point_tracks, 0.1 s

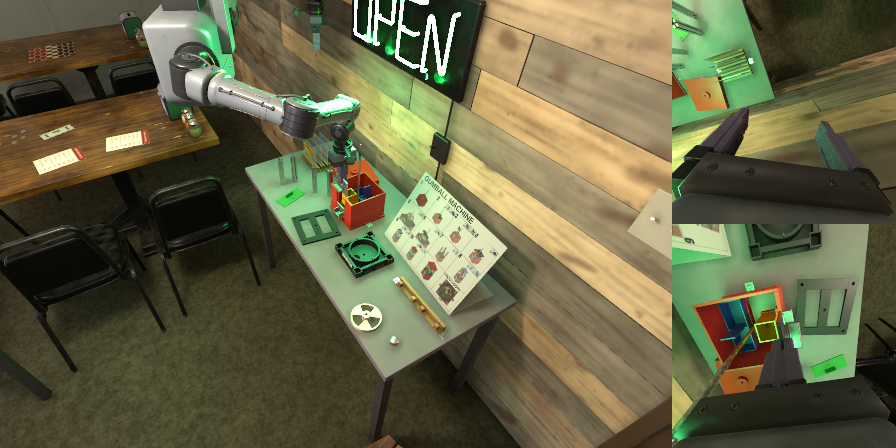R 24 -179 1481, 1 72 70, -87 35 -35, 4. L -88 -822 1767, 0 72 70, -5 -70 71, 94. Base. Camera 1854, 0 -72 -70
0: (341.4, 149.3, 1.397)
1: (344.0, 175.0, 1.485)
2: (338.4, 177.0, 1.477)
10: (314.6, 12.8, 1.683)
11: (315.4, 37.2, 1.808)
12: (315.7, 46.4, 1.726)
base: (0.000, 0.000, 0.000)

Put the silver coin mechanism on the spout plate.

0: (341.8, 150.2, 1.407)
1: (343.8, 175.9, 1.495)
2: (339.2, 177.5, 1.488)
10: (314.5, 12.9, 1.683)
11: (315.4, 37.3, 1.808)
12: (315.7, 46.5, 1.726)
